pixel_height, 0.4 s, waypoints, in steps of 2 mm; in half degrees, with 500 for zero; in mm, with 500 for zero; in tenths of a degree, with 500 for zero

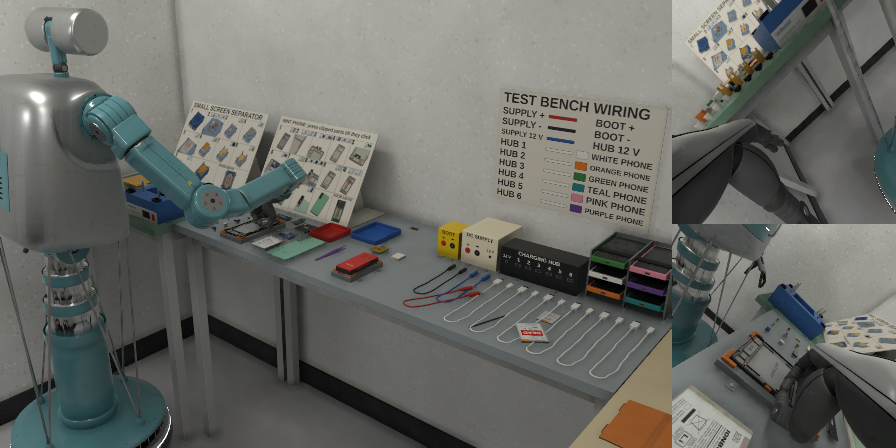R -224 722 1873, -6 100 6, -71 -9 70, 0, tips 18 38 106, 19 53 107, 7 44 64. L -939 823 2010, 0 100 0, -67 0 -75, 96, tips 15 12 123, 21 -106 124, 4 -106 125. Base. Camera 1543, 0 36 93, 100 1 0

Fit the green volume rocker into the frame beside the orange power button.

R262228408500500500501t501505497i501495497m500500500 L043243360 B500500500
